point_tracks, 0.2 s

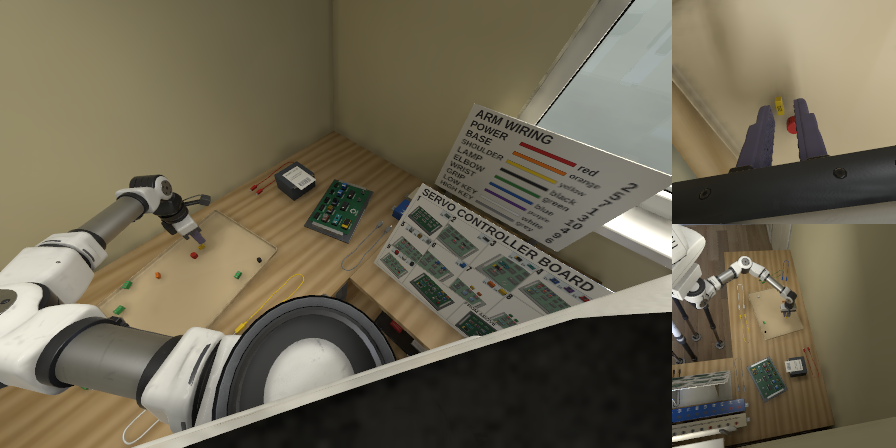R -445 44 726, 1 57 82, 71 57 -41, 20. Base. Head -15 55. Camera 690, 0 -57 -82
0: (176.0, 213.9, 0.628)
1: (194.9, 232.8, 0.734)
2: (200.6, 240.2, 0.718)
base: (0.000, 0.000, 0.000)
head: (-0.262, 0.959)

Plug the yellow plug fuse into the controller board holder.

0: (172.3, 217.4, 0.635)
1: (191.4, 235.5, 0.741)
2: (196.9, 243.0, 0.725)
